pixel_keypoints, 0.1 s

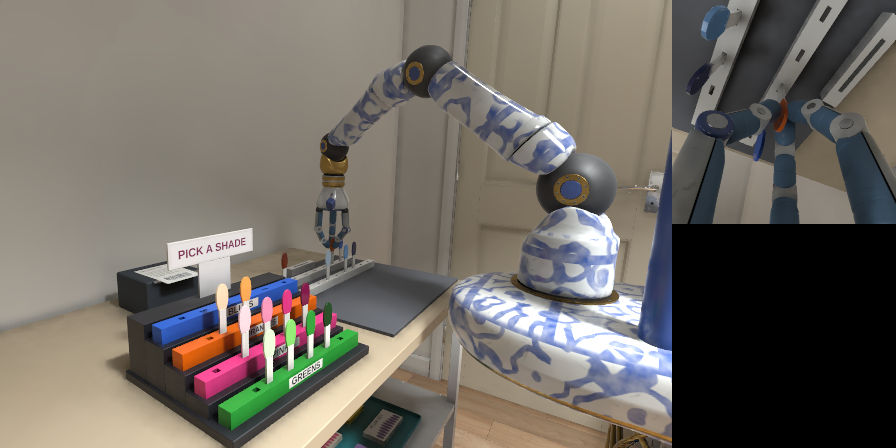R -12 49 1077, -3 98 18, -84 -12 53, 4, tips 0 -11 147, 8 6 147, -7 5 147. Base. Camera 325, 3 -98 -18

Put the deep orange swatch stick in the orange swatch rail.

R496457499497525501492523497t500517489i480487484m520486484 B500500500
